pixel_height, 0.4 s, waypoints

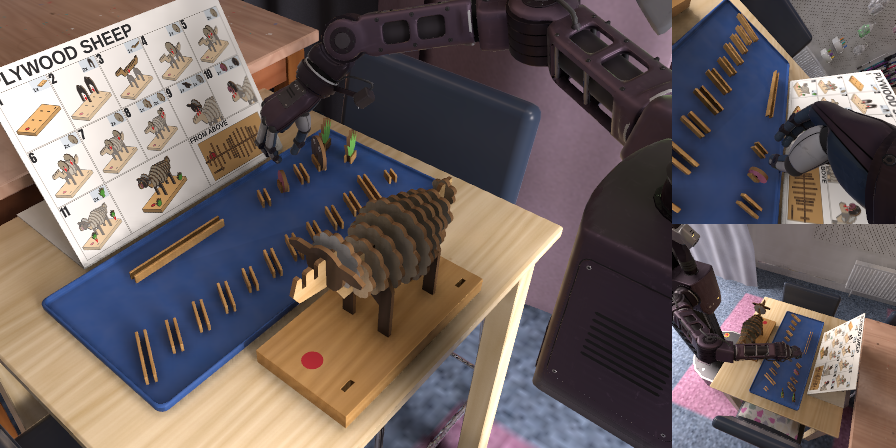R -77 601 877, -7 98 17, -90 1 -44, 17, tips 13 24 104, 20 54 105, 5 54 105, -8 34 55, -18 33 50. Base. Camera 712, 0 65 76, 100 0 0

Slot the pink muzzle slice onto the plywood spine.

R277152067498510500500t500501500i500500500m500500500r500500500l500500500 B500500500
